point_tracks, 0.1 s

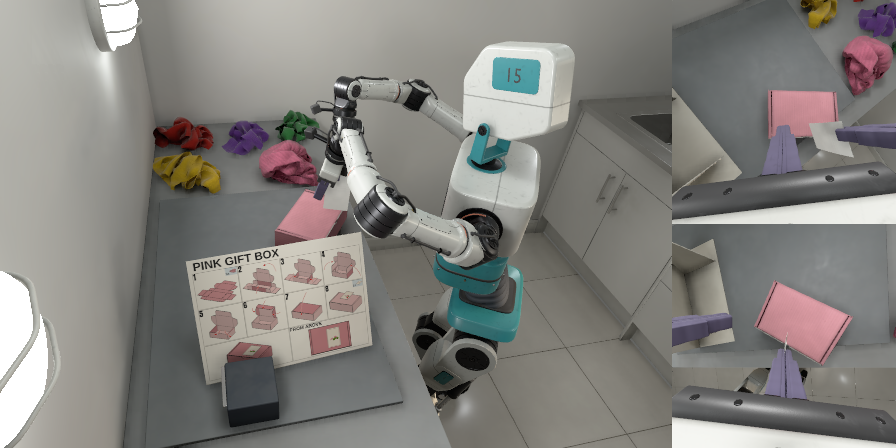R 0 -144 1476, -13 91 40, 1 -40 92, 0. L -48 -83 1375, -30 54 79, 24 -75 61, 0. Base. Camera 1932, 6 -78 -63
0: (340.1, 136.1, 1.428)
1: (334.8, 176.1, 1.467)
2: (334.9, 174.0, 1.485)
10: (330.4, 166.3, 1.281)
11: (318.9, 190.8, 1.381)
12: (317.0, 195.9, 1.369)
base: (0.000, 0.000, 0.000)

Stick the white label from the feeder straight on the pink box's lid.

0: (343.8, 138.1, 1.414)
1: (336.0, 176.5, 1.468)
2: (335.0, 173.4, 1.484)
10: (321.6, 170.8, 1.287)
11: (312.6, 195.8, 1.388)
12: (312.3, 201.3, 1.376)
